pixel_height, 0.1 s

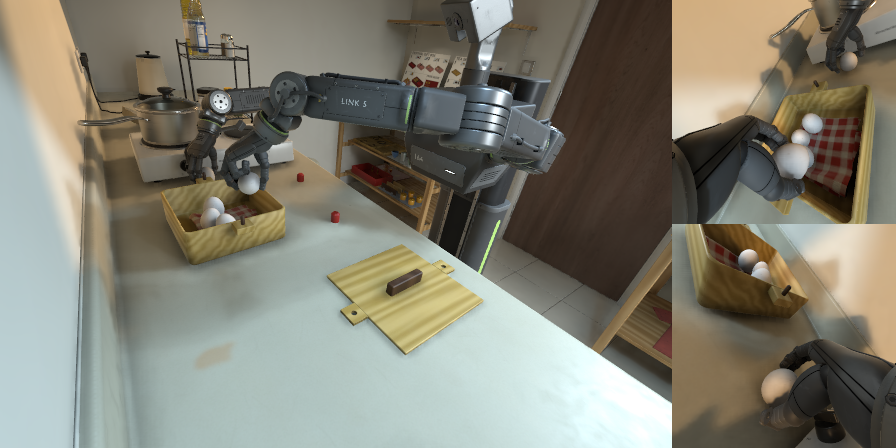R -337 373 837, 0 100 1, -32 1 -95, 56, tips 13 5 105, 19 74 105, 6 74 105, -8 34 56, -17 33 50. L -156 273 586, 1 100 1, 100 -1 -3, 36, tips 13 -12 105, 20 -61 105, 6 -60 105, -8 -33 49, -18 -34 44. Base. Camera 403, 4 52 86, 100 -7 0

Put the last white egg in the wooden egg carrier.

R206175030500500500501t500500500i500500500m500500500r500500500l499500500 L230186128500511501485t502481497i499510498m500509497r500499499l500499499 B500500500
